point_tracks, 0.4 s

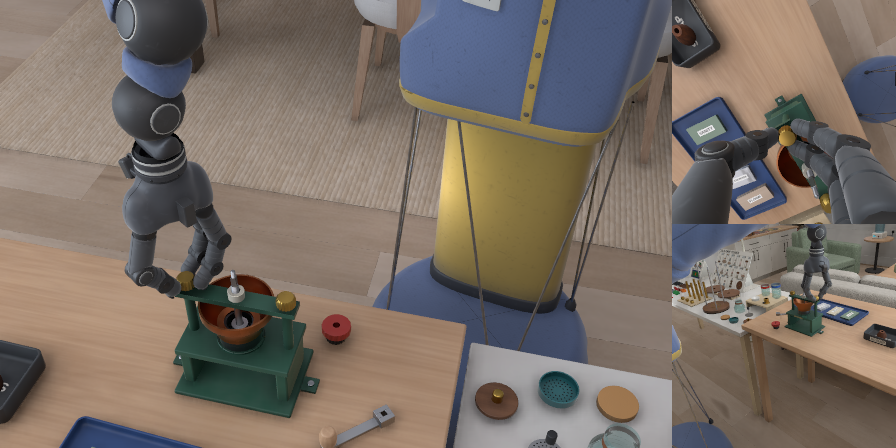R -198 68 1036, 1 75 67, 74 -45 50, 13, tips 0 -18 176, 15 18 178, -15 17 177. Camera 925, 0 -74 -67
0: (167.9, 205.3, 0.956)
1: (170.9, 282.0, 1.028)
2: (192.2, 269.7, 1.045)
3: (0.000, -0.018, 0.176)
4: (0.015, 0.018, 0.178)
5: (-0.015, 0.017, 0.177)

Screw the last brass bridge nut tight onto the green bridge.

0: (167.8, 204.1, 0.957)
1: (174.0, 274.2, 1.038)
2: (189.4, 274.6, 1.037)
3: (0.000, -0.009, 0.173)
4: (0.015, 0.011, 0.176)
5: (-0.015, 0.010, 0.175)
